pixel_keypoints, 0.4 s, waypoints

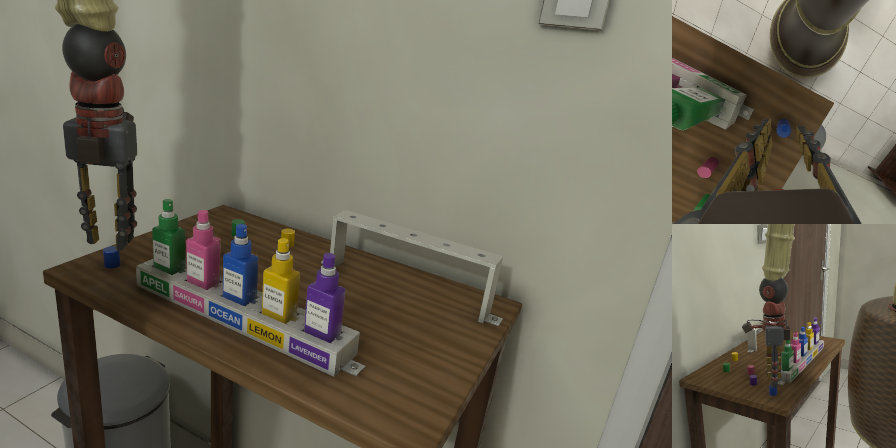R -366 12 873, -9 92 37, -100 -9 -1, 39. Base. Camera 433, 9 -92 -38

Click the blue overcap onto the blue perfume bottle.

R270426516293533516257528515 B500500500
